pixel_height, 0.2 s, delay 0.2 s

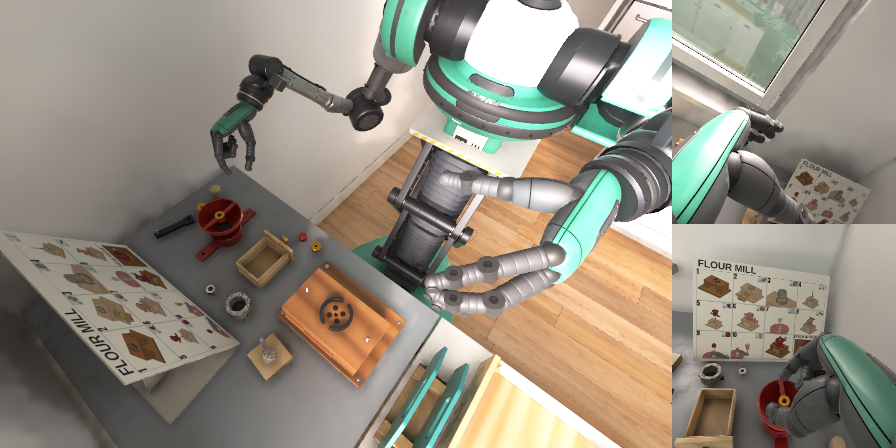R -194 542 521, 10 87 -49, -85 -18 -49, 17, tips 15 24 124, 15 69 125, 6 44 74, -10 40 66, -22 39 60. L 111 240 165, -90 35 25, 25 -4 97, 96, tips 15 12 123, 21 -106 124, 4 -106 125, -13 -107 122, -28 -104 102. Base. Camera 775, 4 82 57, 100 -5 0

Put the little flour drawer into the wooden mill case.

R255203153522473502499t500500500i500500500m500500500r500500500l500500501 L446227535 B500500500
